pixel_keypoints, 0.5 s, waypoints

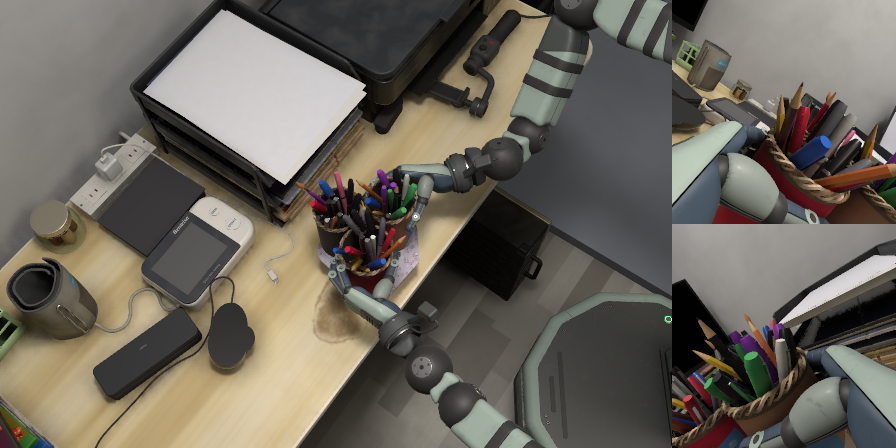R 85 -20 1181, -58 79 -20, -80 -52 31, 71, tips 12 -2 105, 17 84 105, 3 80 105, -11 81 102. L 48 51 1155, 7 -86 51, 100 2 -9, 76, tips 12 6 104, 17 -84 105, 3 -82 105, -11 -82 102. Camera 1192, -7 -44 -90

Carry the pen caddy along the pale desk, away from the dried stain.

R625334536604432539566399535t499521501i500495501m501491500r501495500 L564578539591481538541479536t498476502i500510502m501512500r500504500
